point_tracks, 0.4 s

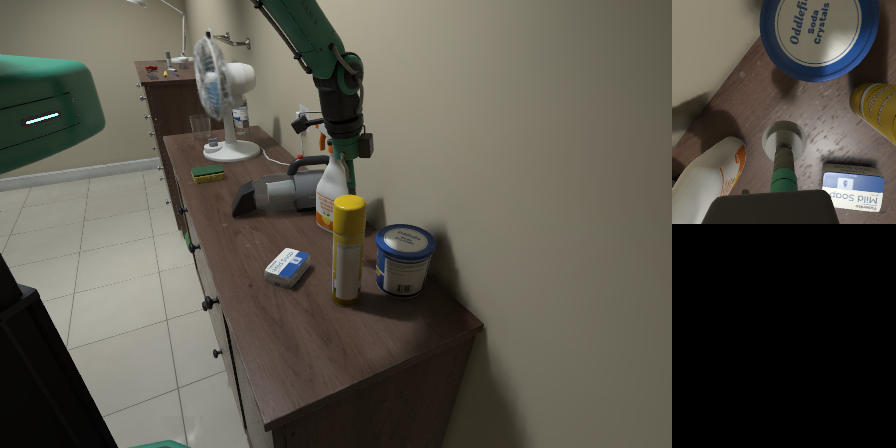R 38 -26 755, 13 80 59, -29 60 -75, 40. Camera 497, 2 -86 -52
0: (347.3, 157.8, 0.685)
1: (356.9, 202.2, 0.778)
2: (349.7, 218.8, 0.733)

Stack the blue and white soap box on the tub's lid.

0: (297.1, 168.4, 0.676)
1: (311.3, 214.2, 0.765)
2: (300.9, 230.6, 0.719)
